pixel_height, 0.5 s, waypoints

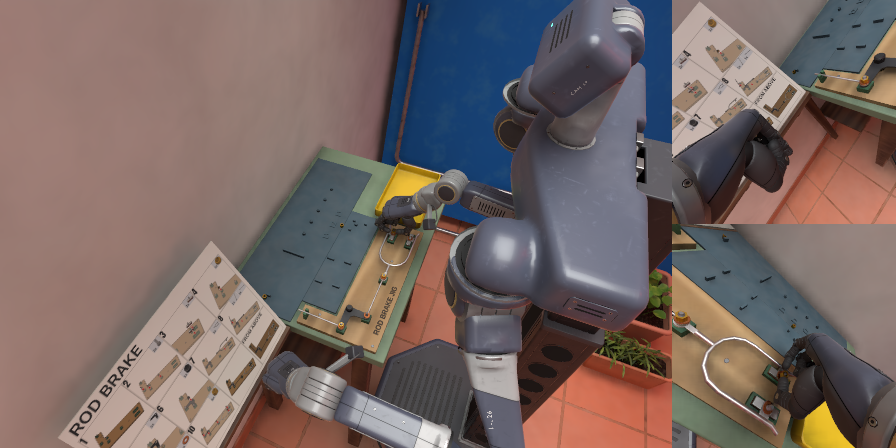R 154 982 801, -3 100 2, -95 -4 30, 5, tips 16 33 106, 20 61 108, 6 44 69, -10 42 62, -21 41 56. L -89 940 360, 0 100 0, 66 -1 -75, 0, tips 21 -44 80, 18 -47 124, 6 -44 74, -10 -40 66, -22 -39 60. Base. Camera 1005, 0 76 65, 100 0 0

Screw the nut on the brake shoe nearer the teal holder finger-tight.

R392232023500500500495t496508499i503489498m500500499r500500500l500500500 L294383066t500500500i500499500m500500500r500500500l500500500 B500500500
